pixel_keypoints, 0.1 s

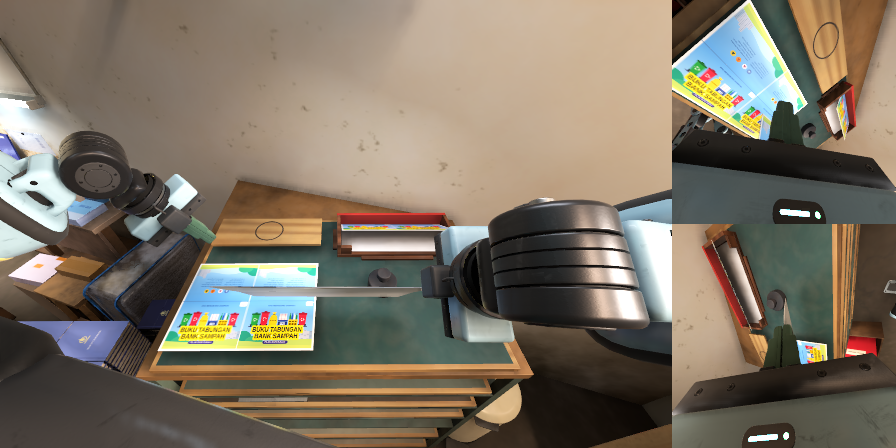R 140 91 367, -1 30 95, 0 95 -30, 0. L -255 23 515, 30 49 82, 65 -74 20, 0. Base. Head 15 41. Camera 1422, 0 -75 -66

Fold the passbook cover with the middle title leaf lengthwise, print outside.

R702556466638589458641606455 L319466500375510500368522500
